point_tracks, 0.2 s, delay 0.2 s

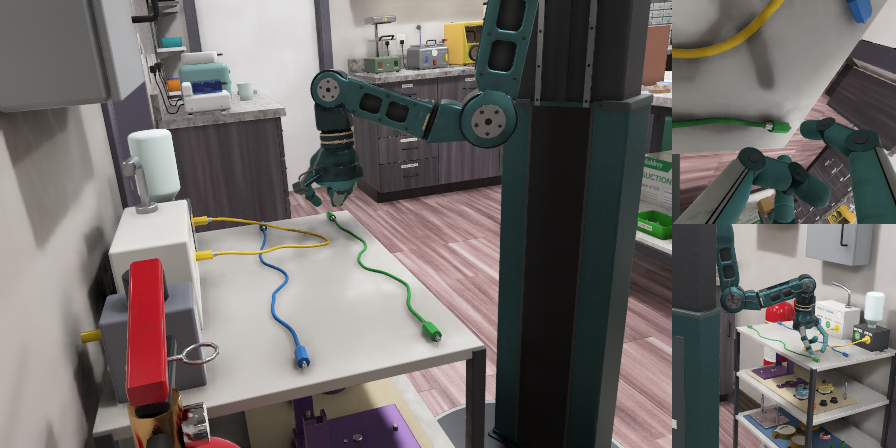R -9 -40 1071, -9 59 80, -26 -79 55, 40, tips 0 30 106, 24 14 152, -24 14 152. Base. Camera 350, -7 -94 -33
0: (335.9, 162.1, 0.975)
1: (334.1, 214.9, 1.055)
2: (326.6, 191.6, 1.088)
3: (0.000, 0.030, 0.106)
4: (0.024, 0.014, 0.152)
5: (-0.024, 0.014, 0.152)
base: (0.000, 0.000, 0.000)

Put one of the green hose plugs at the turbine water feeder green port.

0: (336.3, 166.1, 0.979)
1: (334.8, 219.6, 1.056)
2: (327.2, 196.9, 1.090)
3: (0.000, 0.029, 0.106)
5: (-0.023, 0.014, 0.152)
